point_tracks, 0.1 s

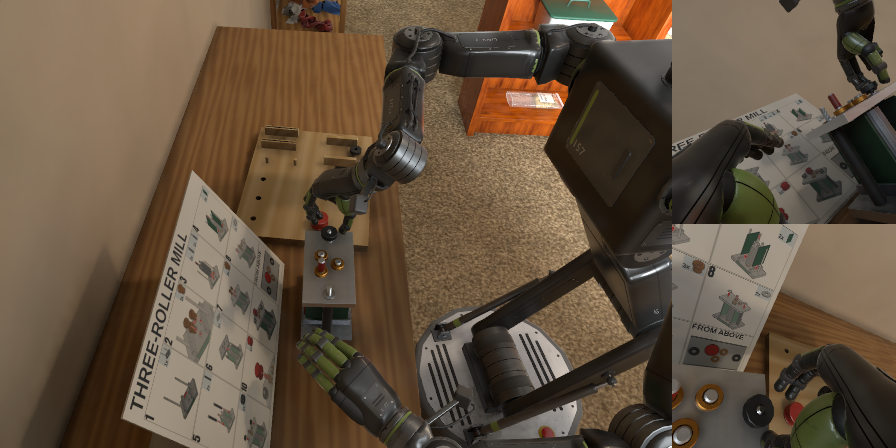R -12 -4 913, -6 66 75, -88 -39 28, 39, tips 15 20 124, 23 74 125, 6 73 125, -10 41 66, -21 39 59. L -6 221 785, -57 -6 82, 44 82 37, 96, tips 15 12 123, 21 -106 124, 4 -106 125, -13 -107 122, -28 -104 102. Base. Camera 839, 5 -67 -74
0: (332.1, 173.6, 0.823)
1: (342.8, 227.2, 0.905)
2: (315.1, 215.0, 0.921)
3: (0.015, 0.020, 0.124)
4: (0.023, 0.074, 0.125)
5: (0.006, 0.073, 0.125)
6: (-0.010, 0.041, 0.066)
7: (-0.021, 0.039, 0.059)
10: (379.1, 385.8, 0.686)
11: (346.5, 385.7, 0.806)
12: (314.5, 334.2, 0.763)
13: (0.015, 0.012, 0.123)
14: (0.021, -0.106, 0.124)
15: (0.004, -0.106, 0.125)
16: (-0.013, -0.107, 0.122)
17: (-0.028, -0.104, 0.102)
base: (0.000, 0.000, 0.000)

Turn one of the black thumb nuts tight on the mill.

0: (323.8, 180.2, 0.813)
1: (335.6, 233.8, 0.894)
2: (307.6, 221.3, 0.911)
3: (0.016, 0.020, 0.125)
5: (0.006, 0.074, 0.125)
10: (378.3, 386.1, 0.687)
11: (345.9, 385.9, 0.806)
12: (313.8, 334.4, 0.763)
